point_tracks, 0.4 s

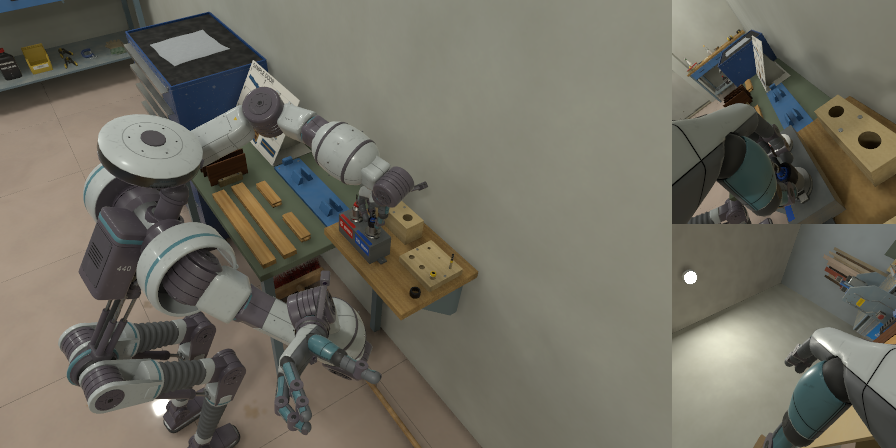R 4 273 824, 64 40 -66, -77 26 -58, 119, tips 21 -14 152, 30 130 154, 6 130 154. L 115 -13 1575, 1 72 69, 49 60 -64, 25, tips 21 -36 153, 34 -81 154, 9 -81 154. Camera 1217, -1 -72 -69
0: (293.6, 351.2, 0.903)
1: (369.2, 375.0, 0.864)
2: (302.4, 414.4, 0.783)
3: (0.021, -0.014, 0.152)
4: (0.030, 0.130, 0.154)
5: (0.006, 0.130, 0.154)
10: (374.2, 188.5, 1.492)
11: (376.6, 223.1, 1.561)
12: (368.7, 214.3, 1.590)
13: (0.021, -0.036, 0.153)
14: (0.034, -0.081, 0.154)
15: (0.009, -0.081, 0.154)

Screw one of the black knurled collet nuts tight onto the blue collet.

0: (293.4, 350.8, 0.903)
1: (368.9, 374.5, 0.864)
2: (302.0, 413.9, 0.783)
5: (0.006, 0.130, 0.155)
10: (374.4, 188.4, 1.493)
11: (371.2, 221.6, 1.566)
12: (373.9, 215.7, 1.586)
13: (0.022, -0.051, 0.148)
14: (0.032, -0.074, 0.152)
15: (0.009, -0.075, 0.152)
